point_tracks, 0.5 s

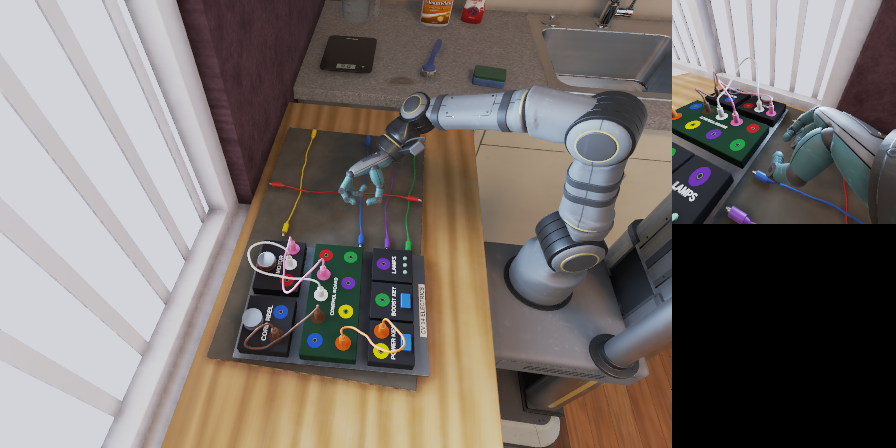R 52 -38 813, -4 97 23, -100 -5 4, 10, tips 14 23 91, 14 56 92, 5 37 62. Base. Camera 1623, -1 -61 -79
0: (363.4, 145.4, 0.786)
1: (367.6, 205.1, 0.812)
2: (352.8, 204.4, 0.813)
3: (0.014, 0.023, 0.091)
4: (0.014, 0.056, 0.092)
5: (0.005, 0.037, 0.062)
base: (0.000, 0.000, 0.000)

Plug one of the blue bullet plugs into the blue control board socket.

0: (362.6, 173.1, 0.837)
1: (366.7, 228.3, 0.864)
2: (352.9, 227.7, 0.865)
3: (0.015, 0.024, 0.091)
5: (0.005, 0.036, 0.063)
